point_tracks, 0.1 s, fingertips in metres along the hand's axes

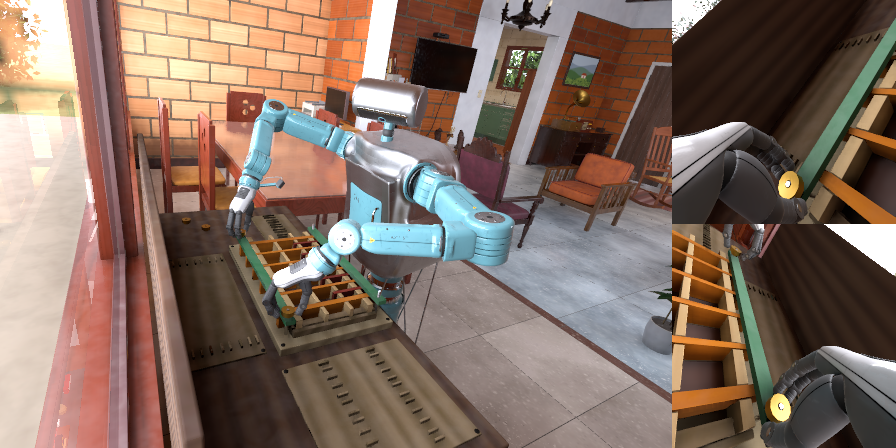R -294 23 1153, -13 91 40, -35 34 -87, 33, tips 15 23 124, 24 71 126, 6 71 126. L -107 191 826, -12 91 40, 98 4 20, 33, tips 14 -23 124, 24 -71 125, 6 -71 125. Base. Camera 586, 13 -91 -40
0: (241.4, 194.1, 1.104)
1: (245.2, 227.2, 1.176)
2: (235.4, 233.4, 1.130)
3 thumb: (0.015, 0.023, 0.124)
4 index: (0.024, 0.071, 0.126)
5 middle: (0.006, 0.071, 0.126)
10: (291.0, 262.3, 0.778)
11: (299.0, 308.8, 0.831)
12: (274.9, 308.9, 0.821)
13 thumb: (0.014, -0.023, 0.124)
14 index: (0.024, -0.071, 0.125)
15 middle: (0.006, -0.071, 0.125)
base: (0.000, 0.000, 0.000)

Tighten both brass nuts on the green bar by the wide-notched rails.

0: (241.2, 194.1, 1.103)
1: (242.8, 226.8, 1.176)
2: (237.4, 233.8, 1.128)
3 thumb: (0.015, 0.022, 0.124)
4 index: (0.024, 0.070, 0.126)
5 middle: (0.006, 0.070, 0.126)
10: (291.0, 262.5, 0.778)
11: (297.9, 306.8, 0.838)
12: (275.1, 310.9, 0.815)
13 thumb: (0.015, -0.022, 0.124)
15 middle: (0.006, -0.070, 0.125)
